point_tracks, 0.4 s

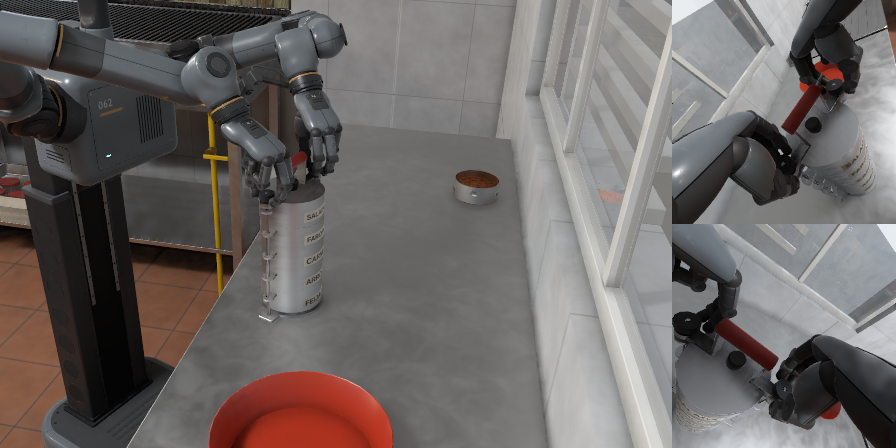R -119 -54 1144, -4 88 48, 84 29 -45, 29, tips 16 23 124, 25 68 124, 6 69 125, -14 43 56. L -43 -112 1257, -4 88 48, -53 -42 74, 29, tips 17 -24 123, 26 -70 125, 6 -70 125, -14 -43 57. Base. Camera 764, 3 -88 -47
0: (265.6, 125.9, 1.087)
1: (254.9, 187.9, 1.155)
2: (277.3, 195.4, 1.133)
3: (0.016, 0.023, 0.124)
4: (0.025, 0.068, 0.124)
5: (0.006, 0.069, 0.125)
6: (-0.014, 0.043, 0.056)
10: (313.7, 102.9, 1.200)
11: (306.0, 159.4, 1.275)
12: (319.0, 168.5, 1.239)
13: (0.017, -0.024, 0.123)
14: (0.026, -0.070, 0.125)
15: (0.006, -0.070, 0.125)
16: (-0.014, -0.043, 0.057)
base: (0.000, 0.000, 0.000)

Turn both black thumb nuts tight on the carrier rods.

0: (264.6, 125.5, 1.086)
1: (250.5, 191.4, 1.141)
2: (280.6, 191.0, 1.147)
3: (0.017, 0.022, 0.124)
4: (0.025, 0.071, 0.124)
5: (0.006, 0.071, 0.125)
6: (-0.013, 0.040, 0.064)
10: (314.5, 103.0, 1.198)
11: (299.9, 162.3, 1.260)
12: (326.4, 165.8, 1.250)
13: (0.017, -0.023, 0.123)
14: (0.025, -0.071, 0.125)
15: (0.006, -0.071, 0.125)
16: (-0.014, -0.042, 0.062)
